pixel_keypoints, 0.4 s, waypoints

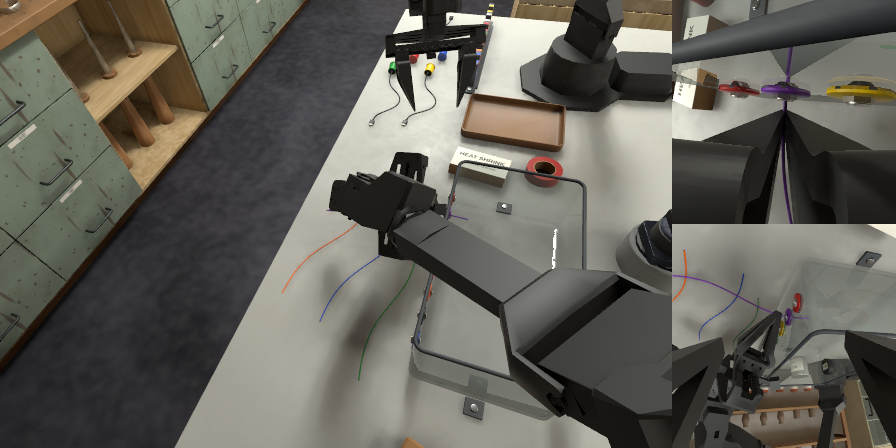R 160 -197 647, 8 98 16, 99 -7 -10, 66. L 154 -19 644, 62 7 78, -17 99 5, 0. Camera 561, -8 -61 -79

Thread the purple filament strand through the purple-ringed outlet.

R595197500571320500625311499 L558469498594498499598465498
